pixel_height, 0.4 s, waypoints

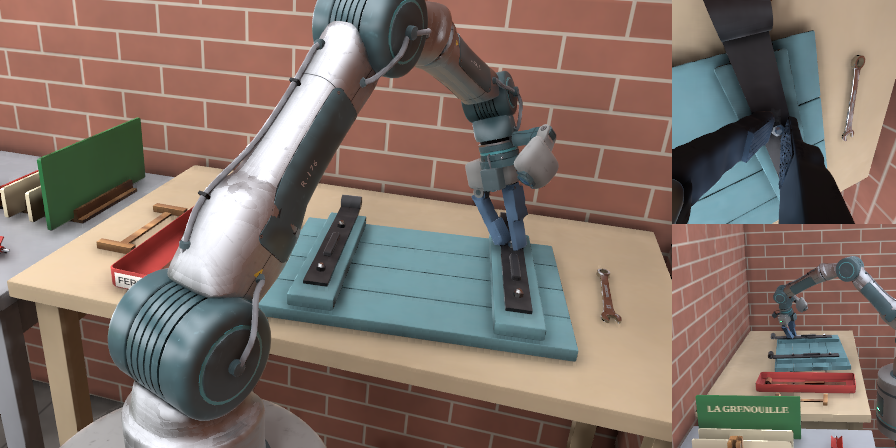R 328 460 986, 26 93 -25, 68 -36 -64, 13. Base. Camera 518, 2 41 91, 100 -4 0

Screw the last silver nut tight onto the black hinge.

R514243052500500500496 B500500500
